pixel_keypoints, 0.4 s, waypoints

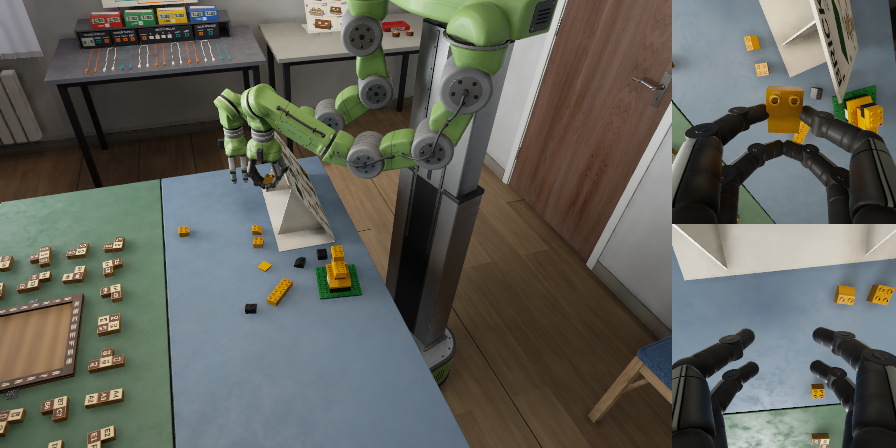R -328 -172 1590, -2 76 65, 21 63 -74, 54, tips 19 -35 147, 18 35 147, -18 35 147, -18 -35 147. L -199 -119 1356, -2 76 64, 99 11 -11, 25, tips 18 20 146, 18 -21 146, -18 -6 140, -18 5 140. Base. Camera 1074, 2 -76 -65

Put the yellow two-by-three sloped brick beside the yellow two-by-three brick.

R400376498404412500405433496i500501500m500501499r500500500 L430384498437438499427436498t500479491i500533484m500515492r500486492 B500501500
